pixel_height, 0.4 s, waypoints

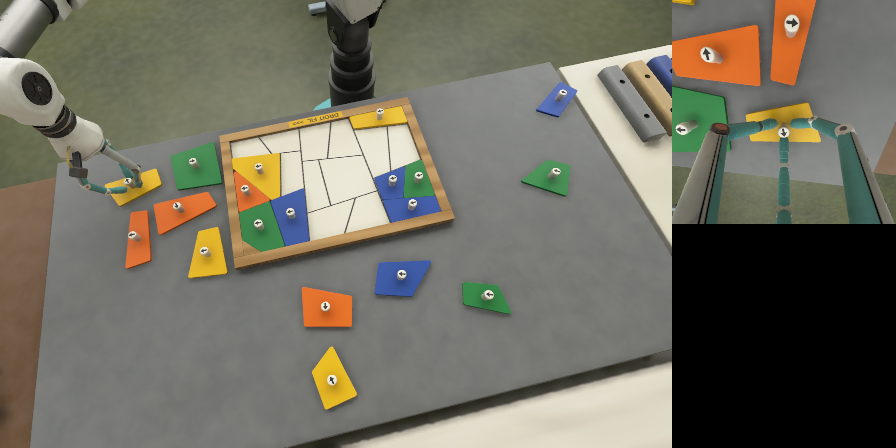R -491 678 389, 0 100 0, -99 0 16, 24, tips 0 -19 200, 16 9 199, -16 9 200. Base. Camera 700, -3 92 38, 100 4 0

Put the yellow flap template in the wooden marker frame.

R128182022500500500485t500510498i490494498m509495498 B500500500
